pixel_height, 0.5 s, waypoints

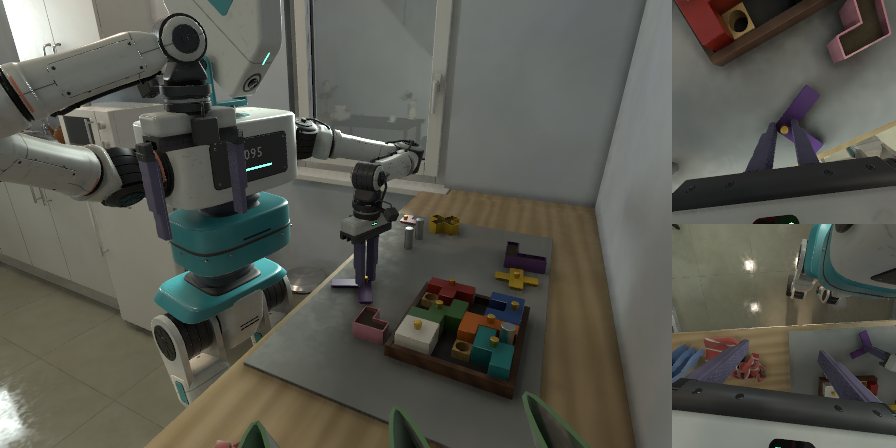R -212 233 598, 0 100 0, 64 0 77, 128. L 67 505 870, 0 100 0, -74 0 -68, 27. Base. Camera 537, 0 38 92, 100 1 0

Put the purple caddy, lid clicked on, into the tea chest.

R204216304 L365273042501498499473 B500500500
